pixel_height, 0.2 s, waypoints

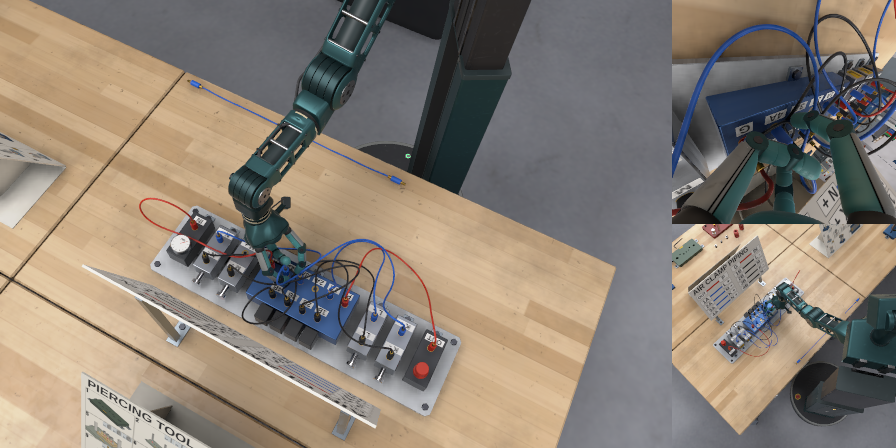R -73 1169 461, 42 73 -54, 45 -68 -58, 28, tips 0 29 106, 16 9 152, -17 10 153. Base. Camera 1233, 2 90 44, 100 -2 0

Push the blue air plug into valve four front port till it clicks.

R285267079500500500501t500500499i502501500m500500500 B500500500
